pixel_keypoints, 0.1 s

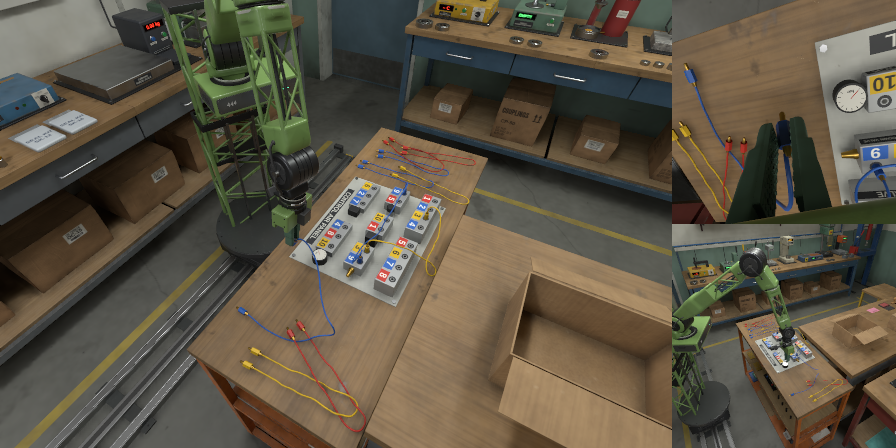R -118 50 961, -9 75 66, 49 -54 68, 13. Base. Camera 883, 0 -68 -73

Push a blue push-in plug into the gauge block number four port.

R465457536467515533471508523 B500500500
